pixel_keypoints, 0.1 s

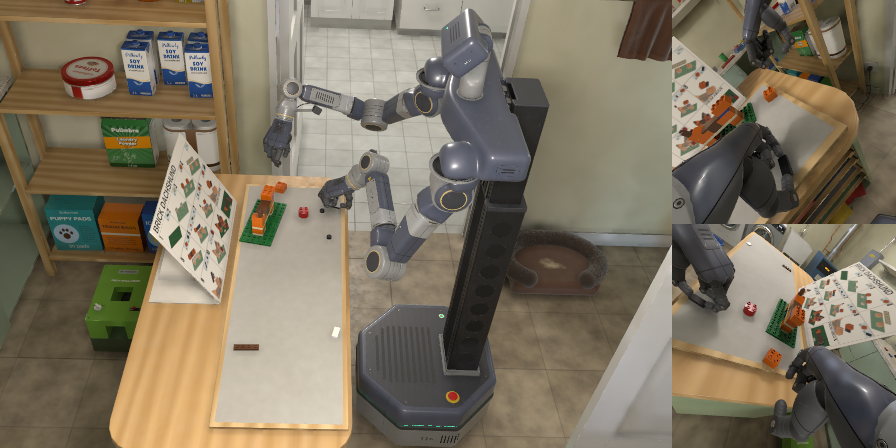R -175 -202 2183, -4 74 67, -34 62 -71, 19, tips 17 23 106, 17 71 107, 6 43 75, -10 40 66, -21 39 60. L -2 -53 2108, -4 74 67, 96 22 -18, 15, tips 17 -25 107, 17 -67 108, 6 -44 71, -10 -40 63, -21 -39 57. Base. Camera 2253, 4 -74 -67

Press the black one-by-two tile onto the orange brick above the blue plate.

R445360500449400502442412498t500500500i500500500m501500499r500500500l500500500 L497418490499464492493463490t500497499i501506499m500500498r500500498l501499498 B500500500
